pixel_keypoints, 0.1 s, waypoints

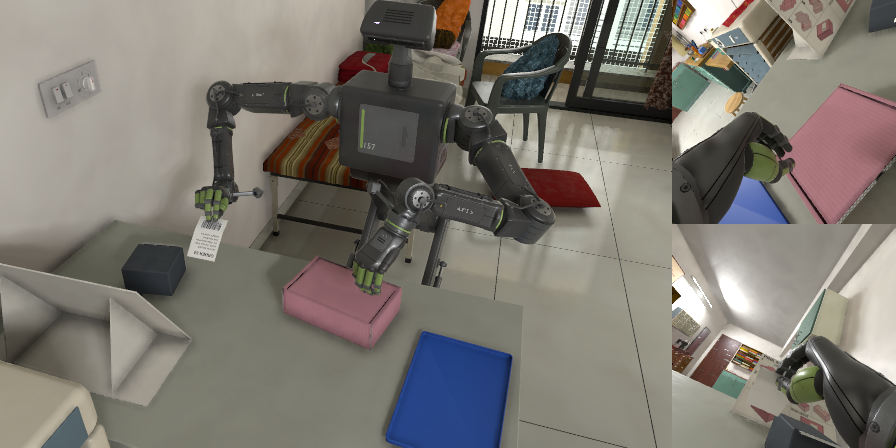R -316 -11 1438, 0 77 -64, -6 -64 -77, 0, tips 15 44 122, 22 54 124, 6 54 124, -10 43 56, -22 42 51. L 72 128 1234, -3 78 62, 74 -40 54, 8, tips 15 -35 125, 21 -58 125, 4 -58 126, -12 -59 122, -28 -61 109. Base. Camera 1703, 3 -84 -55

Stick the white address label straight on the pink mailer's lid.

R418447481411502479410494479t503515494i499493497m500492496r500499500l500500500 L535523500535581499528588501t500500500i500500501m500500500r500500500l500500500 B500500500
